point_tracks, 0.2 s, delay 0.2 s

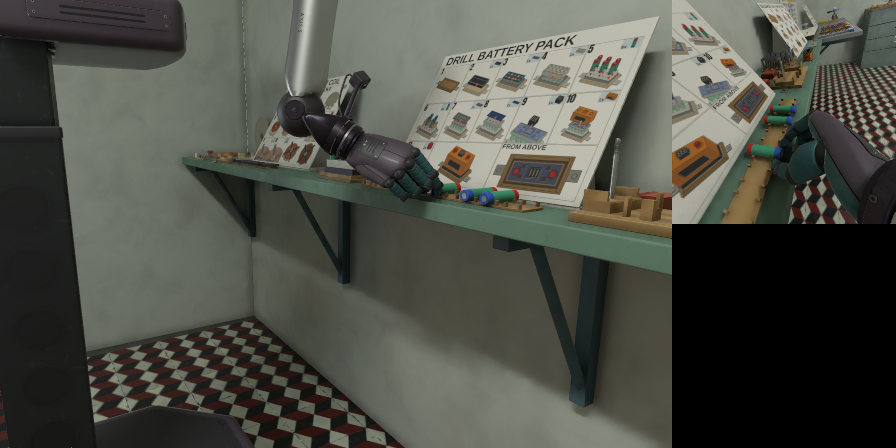R 148 -58 753, 67 56 48, 50 14 -86, 13, tips 15 27 124, 15 67 126, 7 43 74, -10 40 66, -22 39 60. Base. Camera 907, 0 -98 -19
0: (380.4, 138.9, 0.695)
1: (420.4, 186.3, 0.767)
2: (434.0, 187.8, 0.739)
3: (0.015, 0.027, 0.124)
4: (0.015, 0.067, 0.126)
5: (0.007, 0.043, 0.074)
6: (-0.010, 0.040, 0.066)
7: (-0.022, 0.039, 0.060)
base: (0.000, 0.000, 0.000)

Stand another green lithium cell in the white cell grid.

0: (380.5, 138.8, 0.695)
1: (423.1, 186.6, 0.762)
2: (431.4, 187.5, 0.745)
3: (0.015, 0.035, 0.124)
4: (0.016, 0.058, 0.126)
5: (0.006, 0.043, 0.073)
